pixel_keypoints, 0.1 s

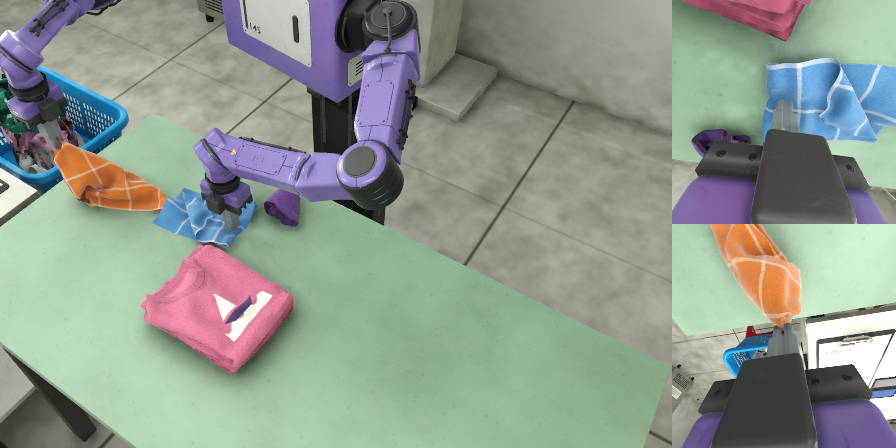R -596 -178 1316, 0 65 76, -54 64 -55, 2. L -225 -2 1345, 0 65 76, -87 -38 32, 0. Base. Camera 1835, 0 -65 -76

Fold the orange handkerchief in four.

R197289472222357473216364476 L388442502393495502401501502 B500500500
